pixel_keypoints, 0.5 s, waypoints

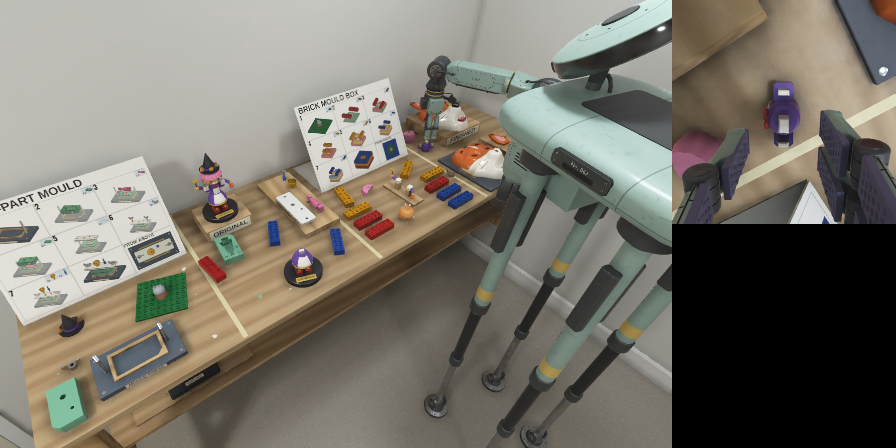R 363 -364 1519, 1 74 67, 10 67 -74, 47. Base. Camera 840, -1 -74 -67

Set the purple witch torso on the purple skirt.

R594340529586374527591387527 B500500500
